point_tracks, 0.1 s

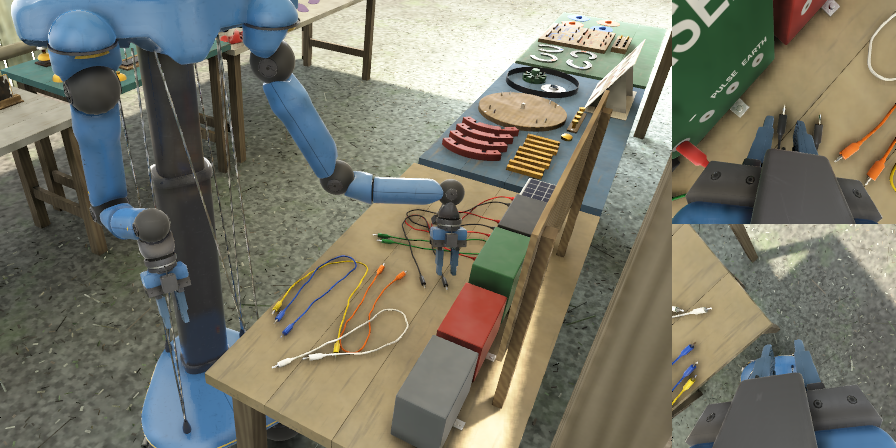R -364 216 1310, 17 96 24, -86 26 -43, 30. L 314 132 1639, -2 98 18, -100 -1 -5, 30. Base. Camera 1079, 4 -82 -57
0: (162.2, 268.6, 1.282)
1: (185.6, 314.4, 1.321)
2: (164.0, 321.7, 1.299)
10: (447.6, 228.1, 1.617)
11: (436.5, 269.3, 1.638)
12: (453.9, 269.5, 1.641)
base: (0.000, 0.000, 0.000)

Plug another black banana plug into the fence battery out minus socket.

0: (162.2, 268.5, 1.282)
1: (185.6, 314.4, 1.321)
2: (163.9, 321.6, 1.299)
10: (446.2, 234.7, 1.631)
11: (435.7, 275.7, 1.651)
12: (452.9, 275.5, 1.655)
